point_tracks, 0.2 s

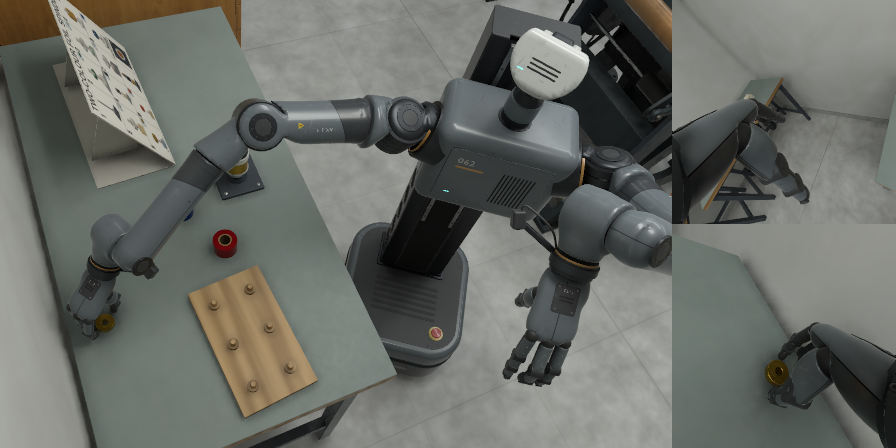R -493 202 1268, -13 50 85, -54 69 -49, 29, tips 17 15 123, 26 77 125, 6 44 75, -13 40 67. L 276 169 905, -14 49 86, 21 -83 51, 96, tips 17 13 122, 29 -106 123, 6 -107 125, -18 -107 121. Base. Camera 2058, 14 -49 -86
0: (88.7, 296.1, 1.165)
1: (109.5, 310.1, 1.280)
2: (92.6, 328.0, 1.256)
3: (0.017, 0.015, 0.123)
4: (0.026, 0.077, 0.125)
5: (0.006, 0.044, 0.075)
6: (-0.013, 0.040, 0.067)
10: (554.5, 305.5, 0.802)
11: (520.4, 300.6, 0.934)
12: (516.4, 372.4, 0.875)
13: (0.017, 0.013, 0.122)
14: (0.029, -0.106, 0.123)
15: (0.006, -0.107, 0.125)
16: (-0.018, -0.107, 0.121)
base: (0.000, 0.000, 0.000)

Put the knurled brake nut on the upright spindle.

0: (88.7, 296.0, 1.165)
1: (108.6, 310.9, 1.278)
2: (93.6, 326.7, 1.257)
3: (0.017, 0.020, 0.122)
4: (0.025, 0.071, 0.124)
5: (0.006, 0.044, 0.074)
6: (-0.013, 0.040, 0.065)
10: (554.7, 305.5, 0.802)
11: (520.6, 300.7, 0.934)
12: (516.6, 372.4, 0.875)
